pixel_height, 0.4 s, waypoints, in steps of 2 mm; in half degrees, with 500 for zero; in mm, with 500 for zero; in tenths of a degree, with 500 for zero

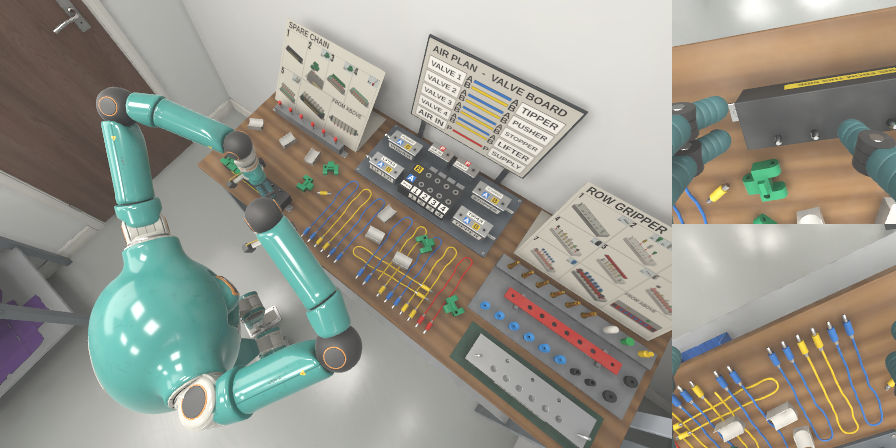R -176 817 246, 0 100 0, -47 0 88, 126, tips 0 -75 146, 12 74 147, -12 74 147. L -291 923 484, 0 100 -1, -62 1 79, 68, tips 0 43 145, 12 -42 147, -12 -42 146. Base. Camera 1905, -5 93 36, 100 6 0

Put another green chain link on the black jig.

R286249544500500500500 L261188491500500500501t500500500i500499500m500500500 B526469488
